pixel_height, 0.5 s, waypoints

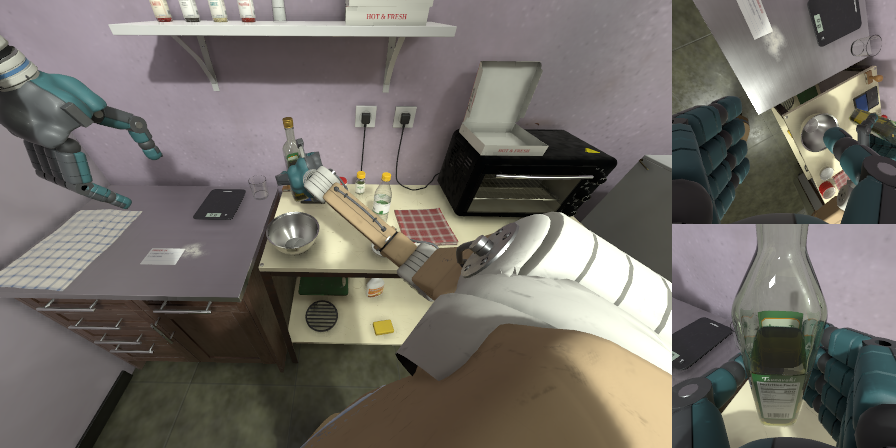R -135 436 749, -38 35 86, 90 -6 42, 55, tips 0 -47 180, 43 33 183, 14 34 183, -14 33 183, -43 33 183. L -423 246 426, 9 95 29, 39 -30 87, 95, tips 0 62 180, 43 -59 183, 14 -59 183, -14 -59 183, -43 -59 183. Camera 641, 0 68 74, 100 0 0

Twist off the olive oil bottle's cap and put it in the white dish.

R332173157501547505486t500526495i500489497m500488497r500488497l500488497 L126170395500500500501t500499500i500500500m500500500r500500500l500500500
